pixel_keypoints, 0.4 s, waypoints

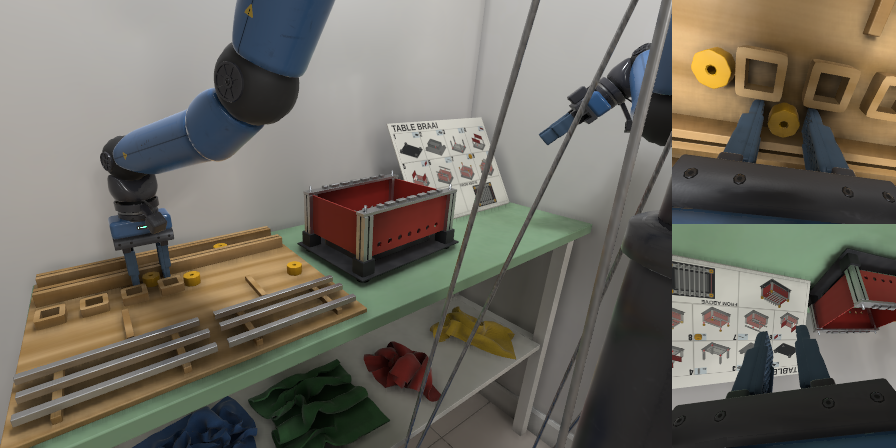R 500 -207 866, -65 55 52, -41 32 -85, 26. L -349 99 692, 0 94 35, -83 19 -52, 42. Base. Camera 362, 0 -94 -35

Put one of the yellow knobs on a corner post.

R760313500708367500710370500 L303487499309579515322574485 B500500500
